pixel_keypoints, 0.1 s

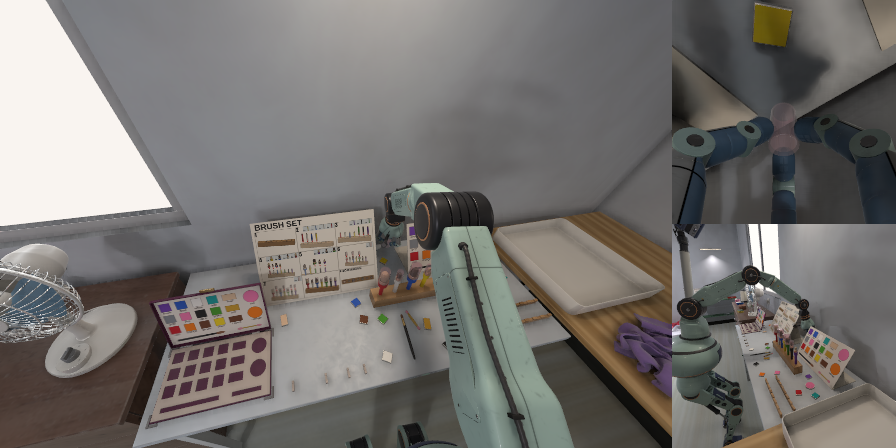R 222 69 945, 8 55 83, -56 -67 49, 18, tips 0 -18 146, 15 9 146, -14 8 146. Base. Camera 730, 0 -75 -67

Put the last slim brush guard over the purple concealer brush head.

R557491470554517479551512471t500510496i488493493m511494494
